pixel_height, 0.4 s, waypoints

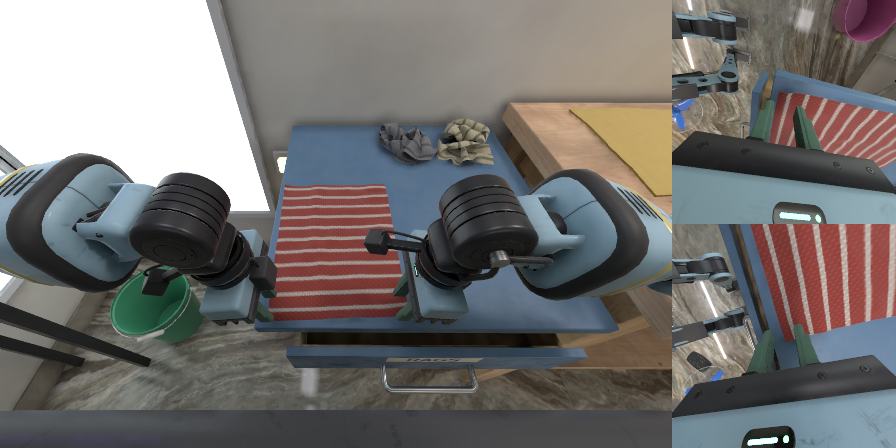R 107 404 157, -17 98 0, 0 0 100, 29. L -109 401 154, 17 99 -1, -1 1 100, 28. Base. Head 0 52. Camera 570, 0 79 62, 100 0 0

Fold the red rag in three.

R401301153 L269304156 B500500500
